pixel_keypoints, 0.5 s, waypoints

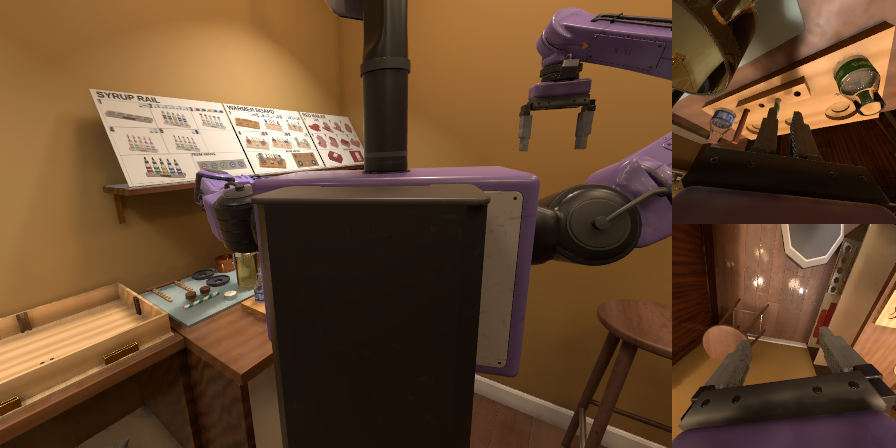R 461 -170 639, 4 97 23, -96 -2 28, 94. L -113 80 1016, 15 97 -19, 97 -10 24, 21. Base. Camera 428, -4 -97 -23

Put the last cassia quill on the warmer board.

R720290500 L475485483486534467473536467 B500500500
